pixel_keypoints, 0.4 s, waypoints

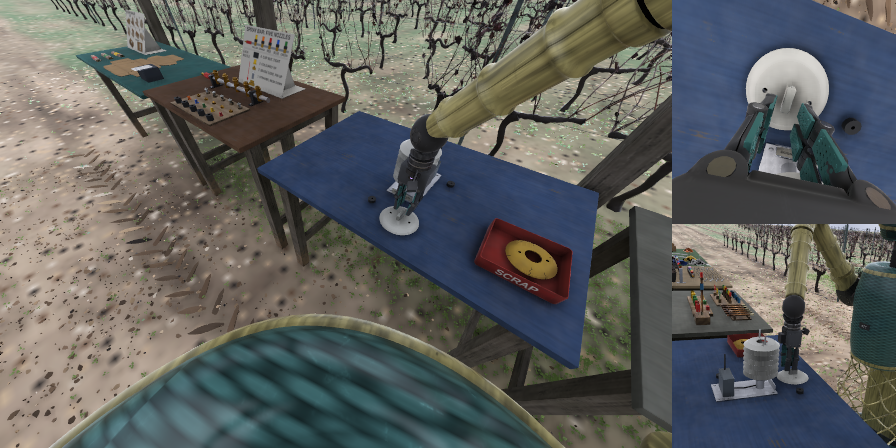R 219 -63 701, 0 65 76, -77 -49 42, 30. Base. Camera 557, 0 -65 -76

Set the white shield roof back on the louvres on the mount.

R573437513571486511557475511 B500500500
